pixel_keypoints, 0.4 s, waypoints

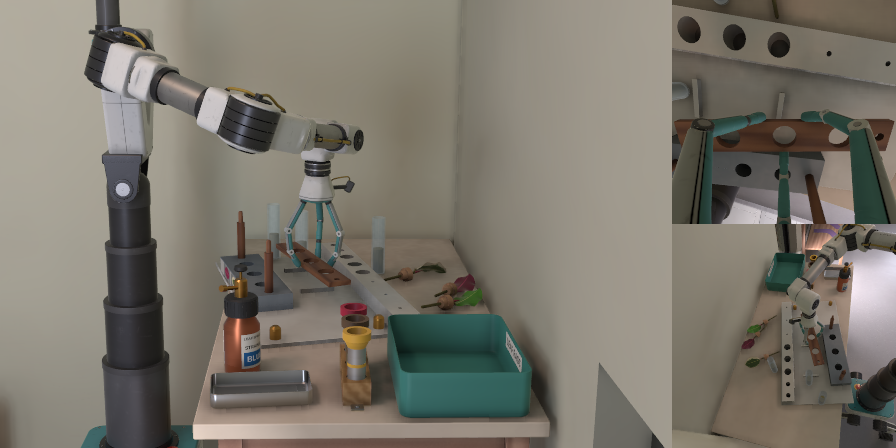R -47 84 2273, -3 97 25, -11 24 -96, 65, tips 0 -38 199, 32 17 199, -36 21 200. Base. Camera 705, 0 -97 -24

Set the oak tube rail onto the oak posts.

R453424501455495496449505502t500507499i491496499m513492498
